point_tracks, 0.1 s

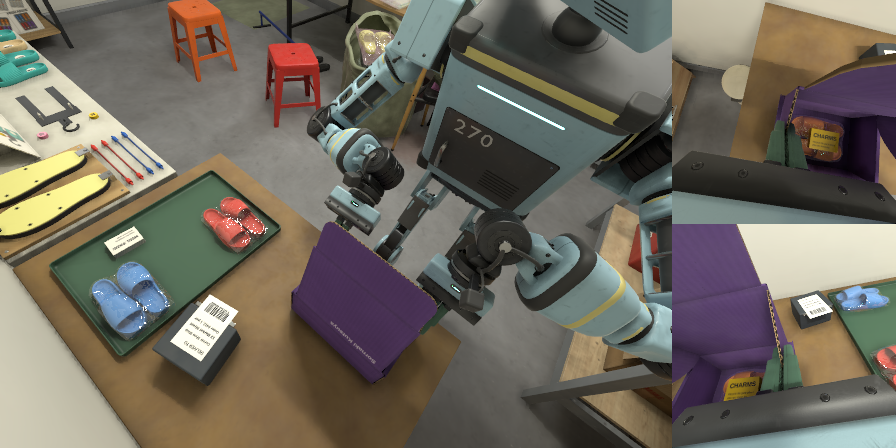R -21 50 635, -59 81 -8, -80 -56 24, 2. L 155 180 546, -43 78 45, -74 -59 32, 2. Base. Camera 1498, 12 -57 -81
0: (358.4, 200.9, 0.644)
1: (329.2, 250.0, 0.632)
2: (320.8, 243.9, 0.638)
10: (462.8, 276.4, 0.492)
11: (416.2, 319.2, 0.549)
12: (426.4, 327.7, 0.542)
base: (0.000, 0.000, 0.000)

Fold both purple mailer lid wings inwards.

0: (367.3, 208.2, 0.663)
1: (334.3, 252.2, 0.641)
2: (327.3, 246.3, 0.647)
10: (456.9, 268.1, 0.521)
11: (413.6, 314.4, 0.566)
12: (423.2, 321.2, 0.561)
